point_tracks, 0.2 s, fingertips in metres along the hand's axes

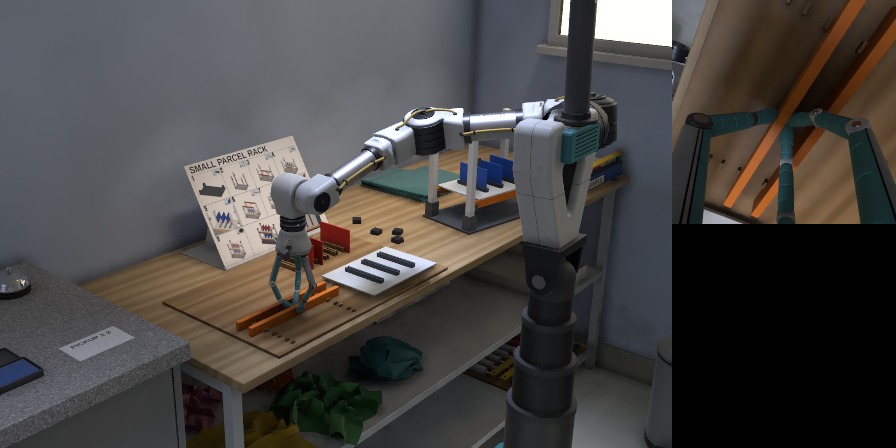R -98 198 2057, 0 93 36, -75 -24 62, 5, tips 0 -13 198, 4 6 197, -4 6 197. Base. Camera 945, 0 -93 -36
0: (292.8, 259.8, 2.014)
1: (297.7, 307.6, 2.049)
2: (290.0, 304.4, 2.065)
3 thumb: (0.000, -0.013, 0.198)
4 index: (0.004, 0.006, 0.197)
5 middle: (-0.004, 0.006, 0.197)
base: (0.000, 0.000, 0.000)

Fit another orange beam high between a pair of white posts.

0: (292.7, 259.6, 2.013)
1: (299.9, 308.3, 2.044)
2: (287.7, 303.3, 2.069)
3 thumb: (0.000, 0.010, 0.189)
4 index: (-0.015, -0.011, 0.186)
5 middle: (0.015, -0.012, 0.186)
